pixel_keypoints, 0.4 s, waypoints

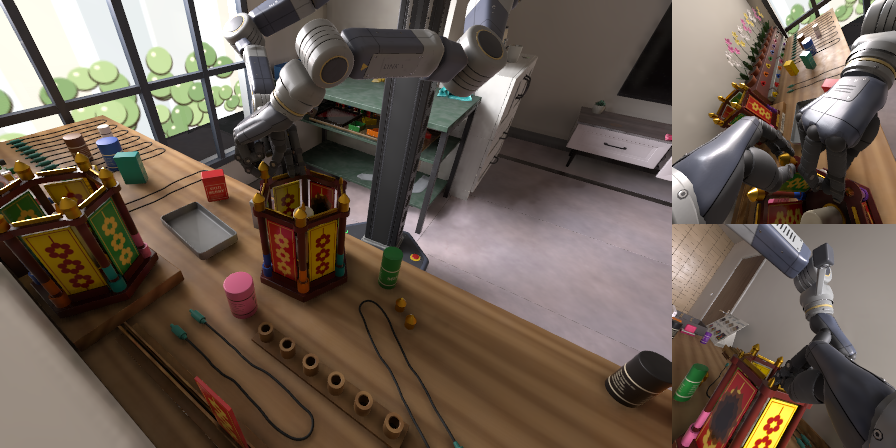R -81 -109 640, 27 96 -12, 15 -16 -97, 0, tips 15 56 120, 26 49 125, 4 54 125, -10 43 56, -22 42 51. L -136 -104 597, -4 77 64, 99 12 -7, 8, tips 16 -34 124, 24 -56 126, 6 -58 125, -10 -41 58, -21 -40 52. Base. Camera 1307, 4 -77 -64

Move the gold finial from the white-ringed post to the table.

R444343504458425507459421507t503512494i494488495m501487493r500500501l500500500 L419312486432410489422409488t502477491i497513495m500510495r499499499l500499499 B500500500
